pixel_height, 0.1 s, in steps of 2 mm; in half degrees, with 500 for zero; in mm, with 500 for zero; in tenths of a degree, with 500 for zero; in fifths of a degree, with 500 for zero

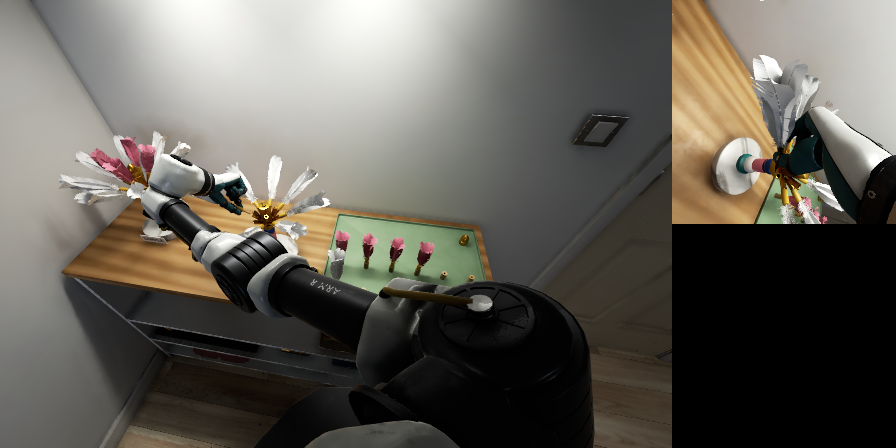R -272 530 574, 36 93 -1, 3 0 100, 0, tips 16 35 125, 17 57 125, 7 44 66, -10 42 59, -21 40 53. Base. Head -46 46. Camera 1552, 0 72 69, 100 0 0

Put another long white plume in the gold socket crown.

R238207510500502500499t501506499i501494498m500501500r500500499l500501500 B500500500
